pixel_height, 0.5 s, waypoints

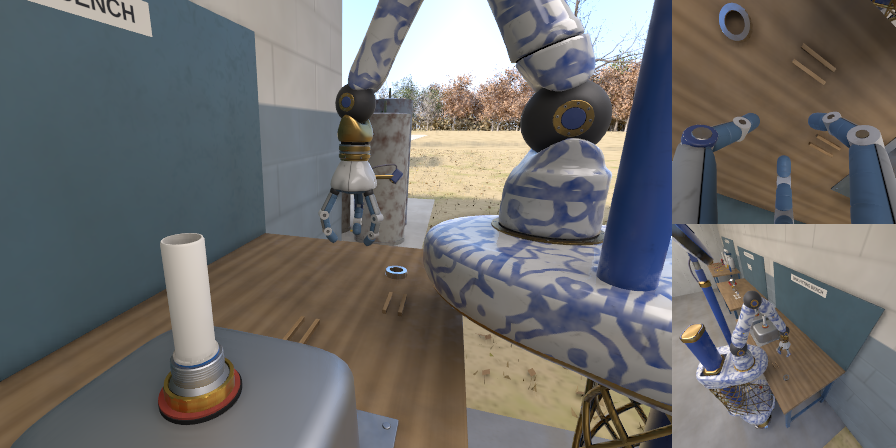R 34 210 679, -1 100 -1, -26 -1 -96, 63, tips 0 -40 147, 34 20 147, -34 19 147. Base. Camera 349, 0 27 96, 100 0 0

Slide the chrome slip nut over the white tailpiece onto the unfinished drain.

R398249065501510499500t500500500i500500500m500500500 B500500500
